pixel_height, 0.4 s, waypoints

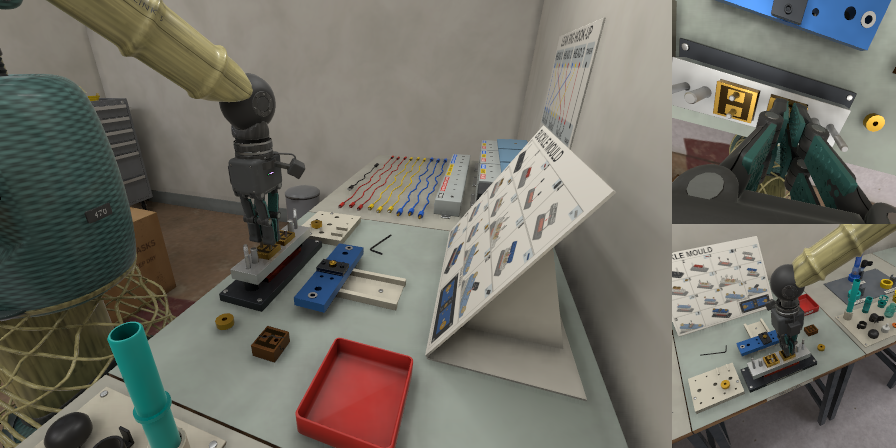R -141 272 565, 0 100 1, -38 1 -93, 5. Camera 372, -1 41 91, 100 2 0

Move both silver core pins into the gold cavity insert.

R263233097500500500495
